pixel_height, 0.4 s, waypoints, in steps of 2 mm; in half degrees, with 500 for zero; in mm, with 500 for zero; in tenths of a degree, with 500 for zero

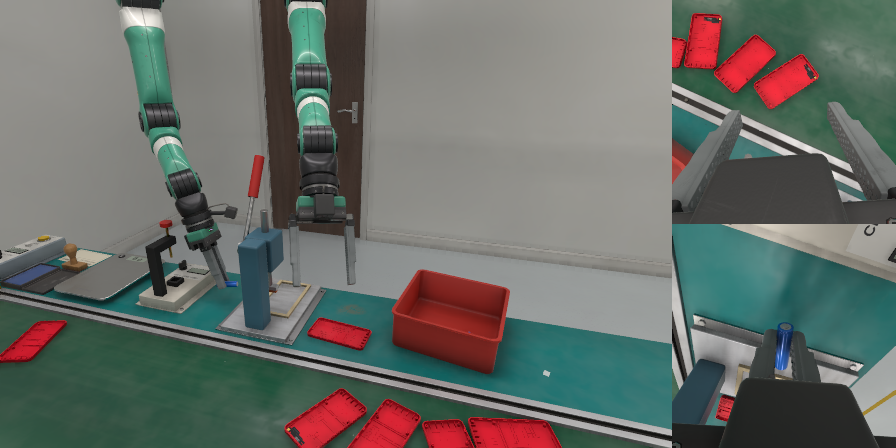R -267 463 813, 31 94 -15, 12 12 99, 13. L -18 317 568, 6 82 -57, -98 -7 -20, 80. Base. Camera 1274, 0 36 93, 100 0 0

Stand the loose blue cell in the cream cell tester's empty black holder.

R269262425461460465487 L323277479500500500500 B500500500
